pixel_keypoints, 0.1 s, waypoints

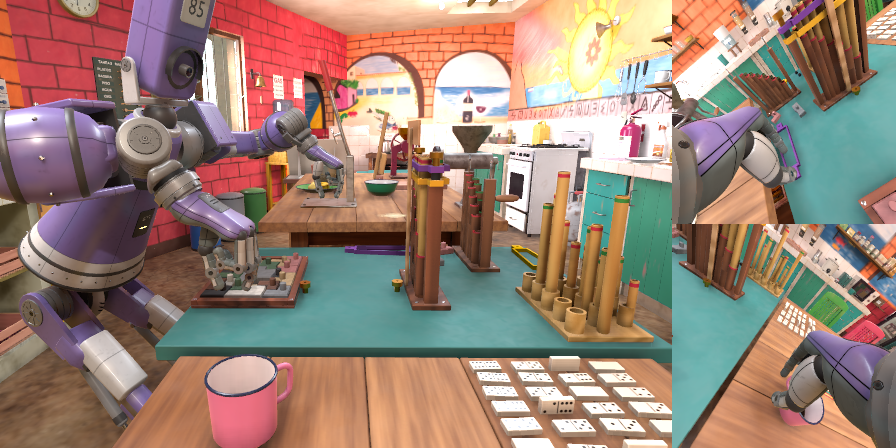R -153 85 607, 1 97 22, 100 1 -10, 14, tips 15 26 124, 15 67 126, 6 43 74, -10 40 66. L -19 -87 1171, 1 97 23, -100 -1 8, 14, tips 15 -26 125, 15 -67 125, 6 -44 74, -10 -40 66. Base. Camera 1128, -1 -97 -22

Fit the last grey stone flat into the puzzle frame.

R390464502386582501405583502t500500500i500500500m500500500r500501499 L492390502485452502499452501t500500500i500500500m500500499r500499500 B504492480
